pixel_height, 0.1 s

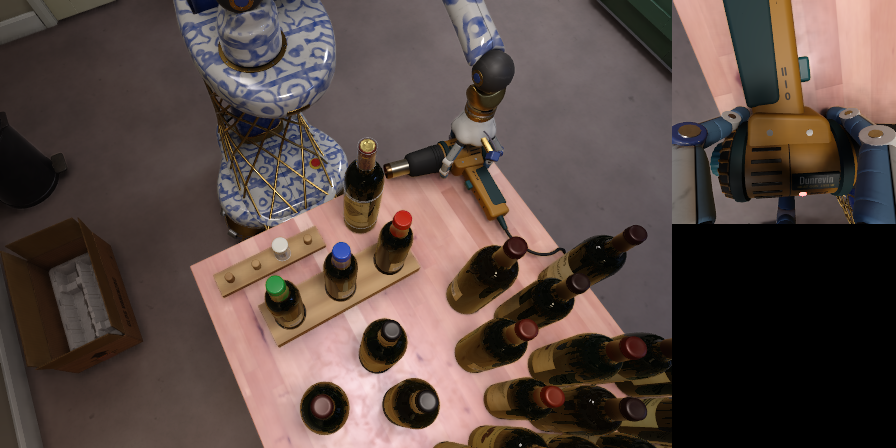R 285 898 543, 2 99 -13, -96 5 27, 88, tips 0 -51 146, 49 34 147, -37 27 147. Base. Camera 921, -1 92 39, 100 1 0

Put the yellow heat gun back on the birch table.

R463157026500501500501t500499500i500502500m499500500 B500500500
